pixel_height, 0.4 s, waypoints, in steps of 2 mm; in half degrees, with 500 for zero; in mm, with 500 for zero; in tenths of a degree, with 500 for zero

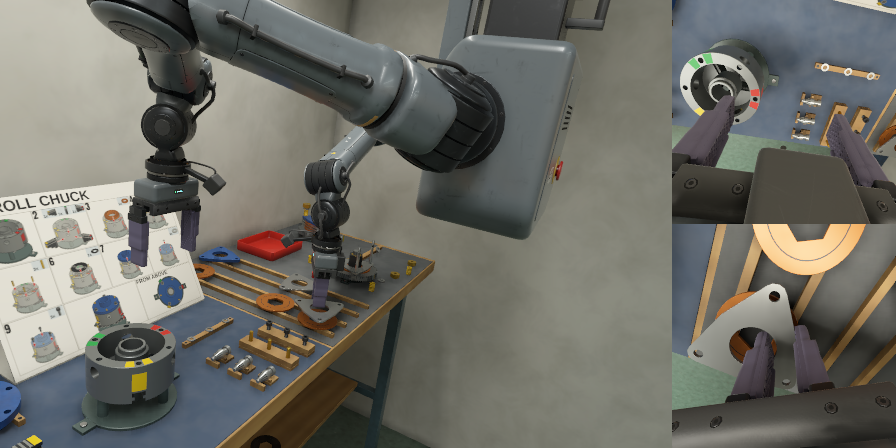R 25 475 1000, 0 100 0, -12 0 99, 23. L -249 302 749, 0 100 0, 48 0 88, 94. Base. Camera 1376, 4 28 96, 99 -14 0

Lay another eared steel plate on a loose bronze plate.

R317300447500501500490 L164249537 B500500500
